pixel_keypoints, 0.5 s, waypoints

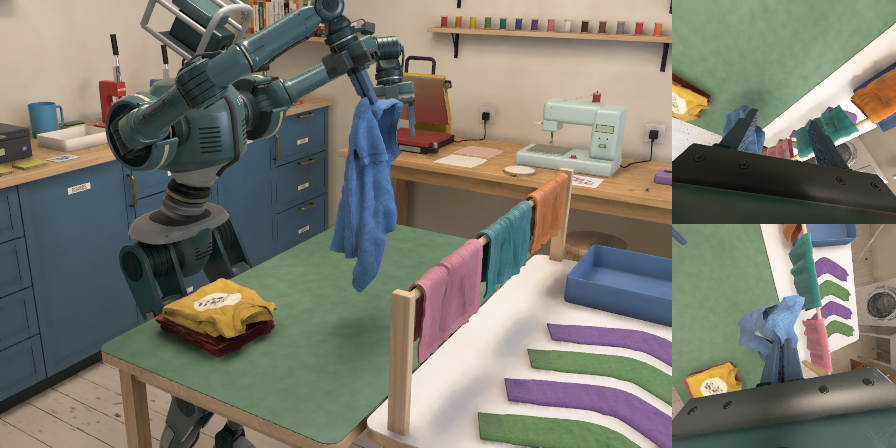R 71 -263 1461, 43 87 23, 75 -21 -62, 4. L 148 -223 1709, 12 99 5, 99 -12 -6, 70. Base. Camera 1534, 0 -94 -33

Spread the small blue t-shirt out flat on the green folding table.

R508233499529313498536309501 L553291499 B500500500
